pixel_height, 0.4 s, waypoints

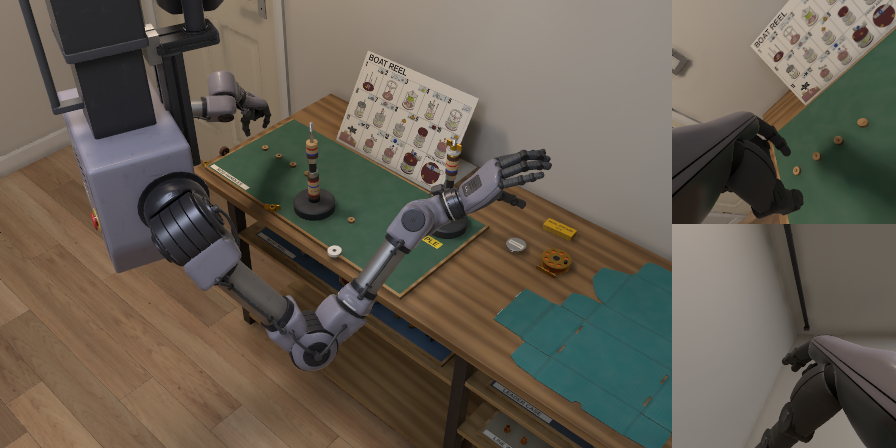R 361 874 1125, 98 19 8, 19 -98 -1, 96, tips 15 -12 123, 26 105 124, 5 106 125, -16 106 122, -40 102 103. L -255 1212 1830, -7 99 11, -67 4 -74, 28, tips 15 -17 125, 23 -76 126, 5 -43 74, -11 -40 66, -27 -38 59. Base. Camera 1369, -1 66 75, 100 1 0

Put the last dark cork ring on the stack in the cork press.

R530180495500500500500i500500500r500500500 L222134076544493533501t500500500i500500500m500500500r500500500l500500500 B500500500
